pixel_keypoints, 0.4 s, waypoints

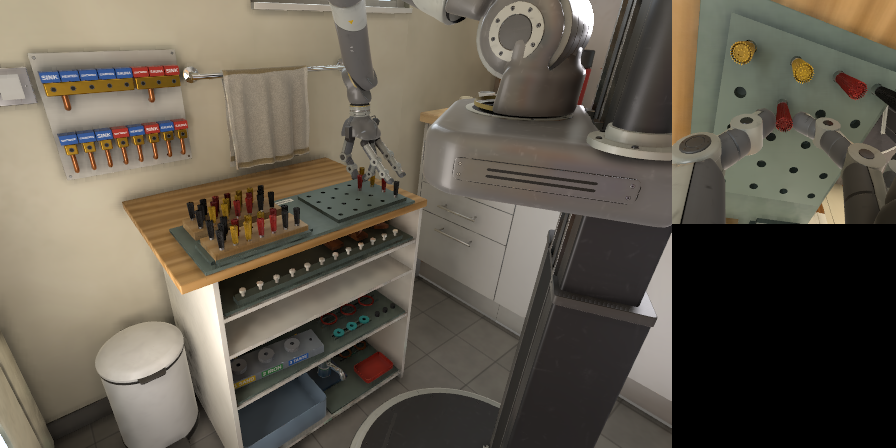R 75 -155 1215, 3 91 42, 79 24 -56, 15, tips 0 -20 176, 30 125 157, 0 18 178, -30 121 160. Base. Camera 485, 1 -89 -45

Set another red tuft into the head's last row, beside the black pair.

R523363498521421495526422502t500504498i500494504m500495498 B500500500
